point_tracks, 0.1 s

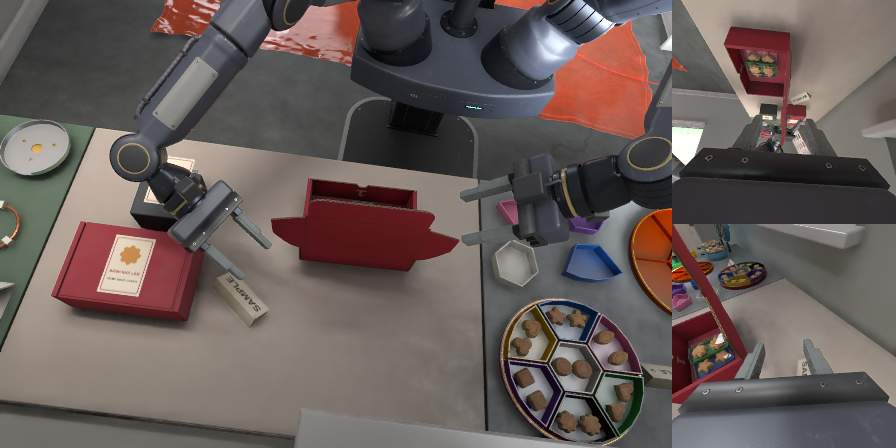R -137 54 709, 67 68 29, -57 73 -38, 55. L 195 -10 638, -75 22 62, -9 90 -43, 60. Base. Camera 811, 7 -42 -90
0: (192.7, 204.9, 0.674)
1: (264.6, 239.5, 0.723)
2: (234.5, 274.5, 0.695)
10: (558.5, 194.4, 0.564)
11: (471.1, 241.4, 0.621)
12: (468.8, 191.8, 0.655)
base: (0.000, 0.000, 0.000)

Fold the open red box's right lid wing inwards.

0: (193.1, 204.5, 0.675)
1: (264.9, 239.0, 0.723)
2: (234.9, 274.1, 0.695)
10: (551.4, 196.2, 0.569)
11: (465.5, 242.6, 0.626)
12: (463.5, 193.4, 0.661)
